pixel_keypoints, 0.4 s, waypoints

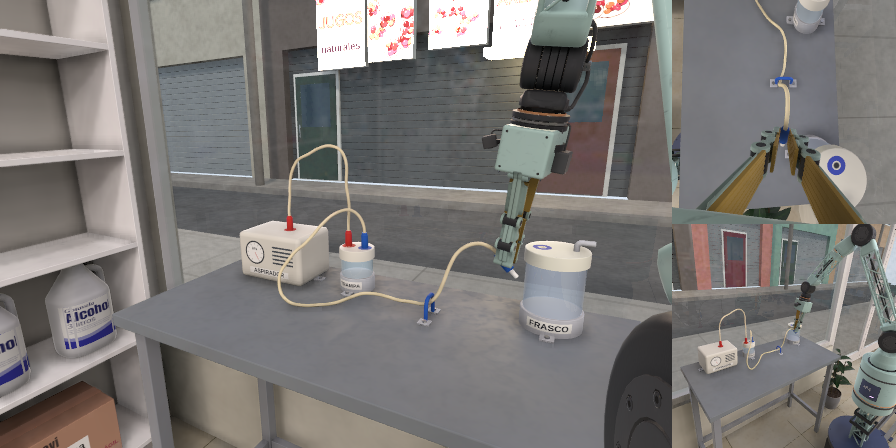R 329 54 803, -6 92 38, 63 -26 73, 16. Base. Camera 435, -3 -97 -24

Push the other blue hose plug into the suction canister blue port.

R727414453688497489691493475 B500500500
